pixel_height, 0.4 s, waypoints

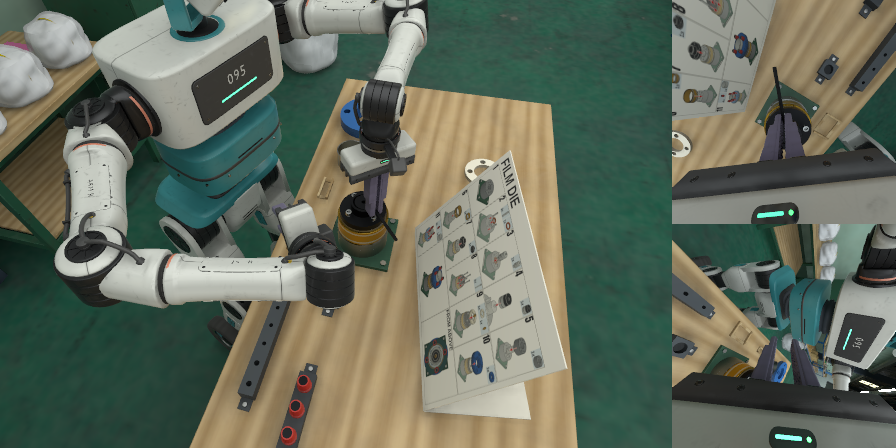R -112 591 474, -36 50 79, -21 -87 45, 26. L 61 662 555, -1 100 0, -91 0 -41, 5. Base. Camera 824, -2 79 61, 100 3 0

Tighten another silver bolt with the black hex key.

R282217232 L373206165500553500495 B500500500
